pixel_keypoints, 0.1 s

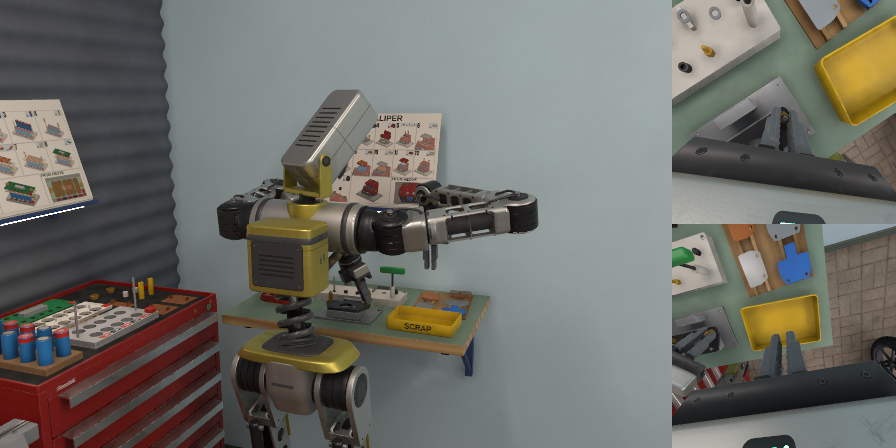R 264 114 1800, 6 95 32, 93 6 -37, 9. L 90 218 1906, 36 87 33, 39 18 -90, 11. Base. Camera 651, -1 -98 -20

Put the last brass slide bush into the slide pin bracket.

R592499500587558501599560499 L515557500532611498526605502 B500500500
